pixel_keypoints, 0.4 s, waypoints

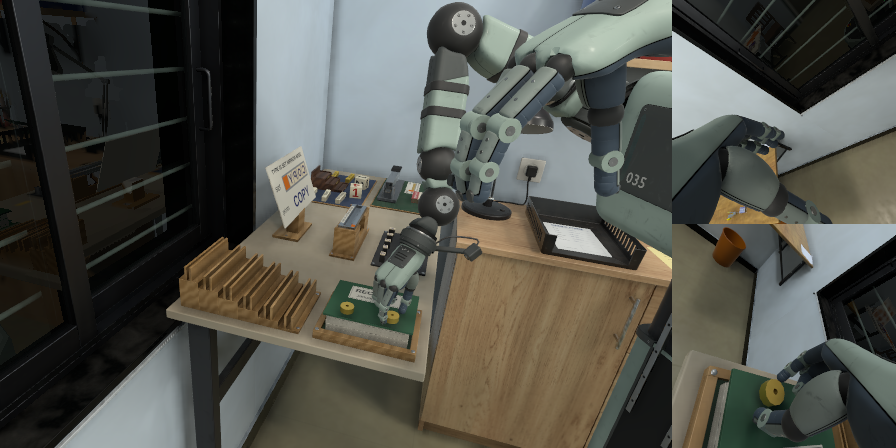R 99 154 733, -9 91 40, -74 21 -64, 21, tips 13 16 104, 13 63 105, 5 37 62, -9 34 55. L 126 -28 264, -8 91 40, 99 1 17, 81, tips 13 10 103, 18 -89 104, 3 -89 105, -11 -90 102. Base. Camera 1315, 8 -91 -40

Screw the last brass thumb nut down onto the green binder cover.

R565540499553620510557644488t500500500i500501500m500500500r500500499 L763118500 B500500500
